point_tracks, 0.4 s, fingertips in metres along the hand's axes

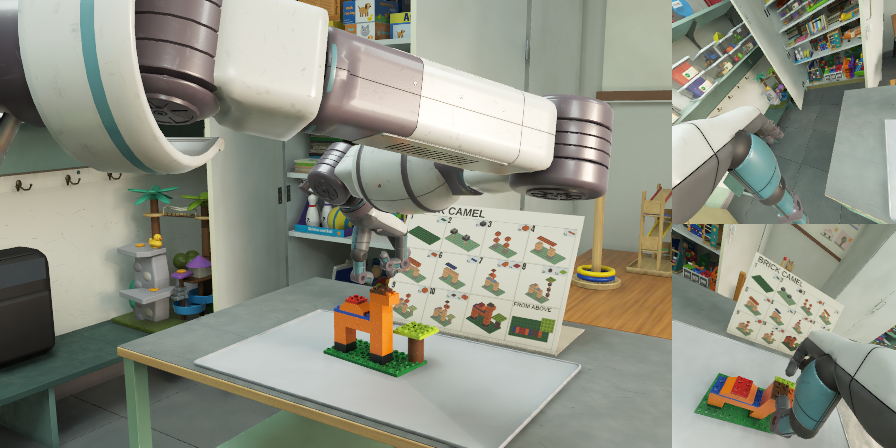R 86 109 1329, 2 98 22, 79 -14 59, 21, tips 24 29 133, 25 87 135, 9 54 92. L -435 -189 1373, 1 98 18, 14 18 -97, 119, tips 22 14 152, 30 -130 154, 6 -130 154. Camera 522, -1 -98 -18
0: (379.7, 218.5, 1.303)
1: (371.7, 281.9, 1.317)
2: (388.0, 277.7, 1.341)
3 thumb: (0.024, 0.029, 0.133)
4 index: (0.025, 0.087, 0.135)
5 middle: (0.009, 0.054, 0.092)
10: (111.0, 65.5, 1.351)
11: (109.1, 129.3, 1.305)
12: (120.8, 126.1, 1.440)
13 thumb: (0.022, 0.014, 0.152)
14 index: (0.030, -0.130, 0.154)
15 middle: (0.006, -0.130, 0.154)

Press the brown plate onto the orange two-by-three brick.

0: (378.1, 208.7, 1.297)
1: (368.0, 273.0, 1.308)
2: (388.4, 268.0, 1.338)
3 thumb: (0.023, 0.021, 0.137)
4 index: (0.024, 0.095, 0.139)
10: (110.9, 65.8, 1.351)
11: (109.0, 129.7, 1.305)
12: (120.8, 126.4, 1.440)
